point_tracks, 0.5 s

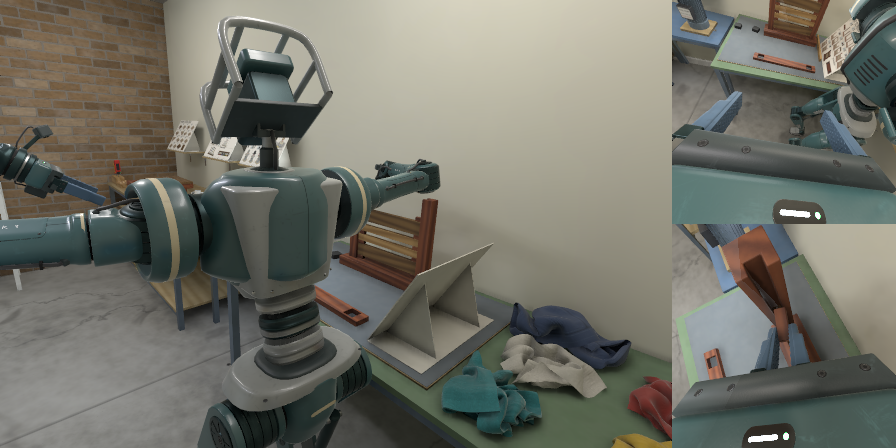R 139 -92 1517, -34 56 76, 88 -10 47, 15. L -552 -67 811, 64 37 67, 64 23 -74, 110. Base. Camera 620, 3 -96 -26
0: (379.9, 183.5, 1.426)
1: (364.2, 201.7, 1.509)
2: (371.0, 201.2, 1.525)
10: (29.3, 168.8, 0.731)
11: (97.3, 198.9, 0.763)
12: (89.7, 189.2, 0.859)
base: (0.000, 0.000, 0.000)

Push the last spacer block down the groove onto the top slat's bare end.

0: (378.2, 184.8, 1.433)
1: (363.5, 202.8, 1.518)
2: (367.3, 202.5, 1.528)
10: (29.2, 168.9, 0.730)
11: (97.3, 199.0, 0.763)
12: (89.7, 189.3, 0.859)
